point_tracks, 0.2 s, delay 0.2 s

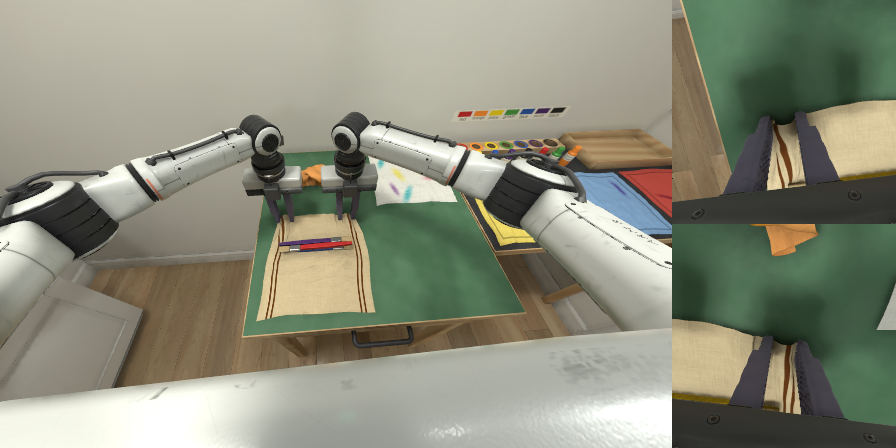R 30 -26 645, 0 58 81, 100 -6 4, 26. L -146 -18 640, 0 59 81, 100 -6 4, 27. Base. Head -6 54. Camera 1323, 0 -58 -81
0: (347.3, 183.9, 0.548)
1: (337.6, 214.6, 0.644)
2: (353.5, 213.6, 0.646)
10: (275.0, 186.5, 0.543)
11: (292.2, 216.2, 0.641)
12: (275.8, 217.1, 0.639)
base: (0.000, 0.000, 0.000)
head: (-0.098, 0.949)

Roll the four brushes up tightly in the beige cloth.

0: (345.5, 183.9, 0.548)
1: (337.6, 214.5, 0.644)
2: (350.4, 213.7, 0.646)
10: (277.2, 186.6, 0.544)
11: (292.4, 216.4, 0.642)
12: (279.5, 217.1, 0.640)
head: (-0.101, 0.949)
